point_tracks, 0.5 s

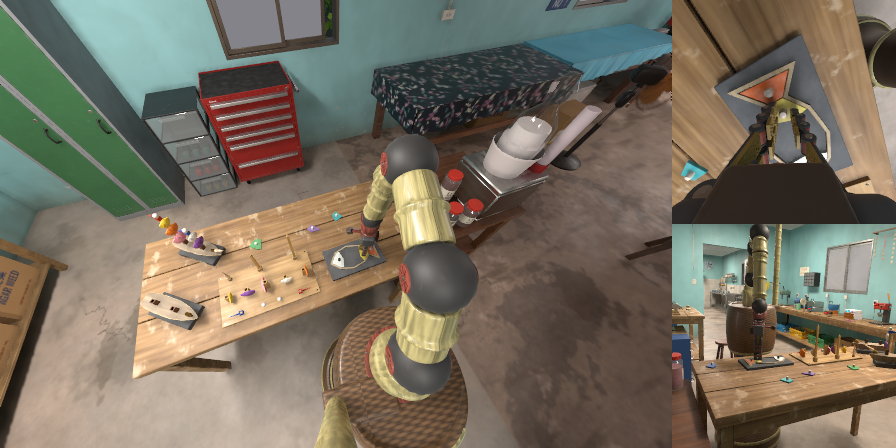R 136 129 1087, -1 56 83, -8 83 -56, 21. Base. Camera 1025, 0 -55 -83
0: (366.0, 237.1, 0.988)
1: (363.0, 245.8, 1.099)
2: (363.0, 253.3, 1.076)
base: (0.000, 0.000, 0.000)

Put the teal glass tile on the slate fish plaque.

0: (360.9, 223.0, 0.976)
1: (356.7, 230.9, 1.095)
2: (360.1, 242.9, 1.058)
